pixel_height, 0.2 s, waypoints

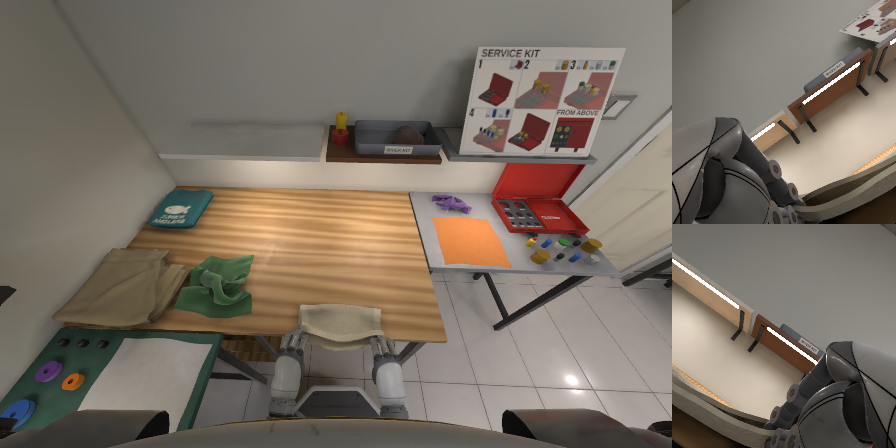R 115 708 177, -2 54 84, -1 -84 54, 0, tips 17 43 135, 25 52 135, 5 51 135, -11 51 131. L -98 706 190, 7 53 84, -4 85 -53, 0, tips 17 -41 135, 25 -51 135, 7 -54 137, -11 -51 132. Base. Head 0 48. Camera 737, 0 74 67, 100 0 0

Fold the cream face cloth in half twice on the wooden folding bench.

R376338044495500500500t506544474i493477487m500486492r500500500 L301333047494500501500t506455474i493523487m498517490r500500500 B500500500
